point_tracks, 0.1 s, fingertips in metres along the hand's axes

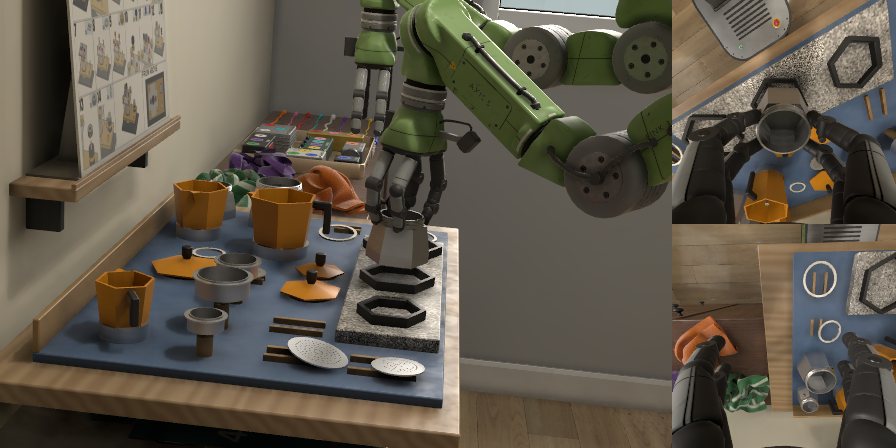R 58 -175 1838, -7 96 26, -10 25 -96, 126, tips 18 -74 147, 18 74 147, -18 74 147, -18 -74 147. L 88 -12 1482, -17 95 26, -58 12 -81, 48, tips 19 32 146, 18 -32 146, -18 -31 146, -18 30 146. Base. Camera 1329, 8 -96 -26
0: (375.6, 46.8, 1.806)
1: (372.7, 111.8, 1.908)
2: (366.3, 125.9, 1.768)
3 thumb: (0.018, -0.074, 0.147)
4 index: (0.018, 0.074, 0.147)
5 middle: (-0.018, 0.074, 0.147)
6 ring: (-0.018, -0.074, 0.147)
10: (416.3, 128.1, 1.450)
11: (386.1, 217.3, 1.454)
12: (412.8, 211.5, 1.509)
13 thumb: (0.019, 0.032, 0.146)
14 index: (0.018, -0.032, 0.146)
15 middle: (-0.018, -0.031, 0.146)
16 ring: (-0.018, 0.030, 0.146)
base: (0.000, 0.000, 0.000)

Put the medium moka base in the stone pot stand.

0: (375.4, 46.9, 1.806)
1: (372.4, 111.8, 1.908)
2: (366.0, 126.1, 1.768)
10: (418.6, 136.1, 1.455)
11: (392.0, 224.5, 1.465)
12: (412.8, 219.6, 1.508)
13 thumb: (0.018, 0.022, 0.144)
14 index: (0.018, -0.019, 0.143)
15 middle: (-0.018, -0.017, 0.143)
16 ring: (-0.018, 0.017, 0.144)
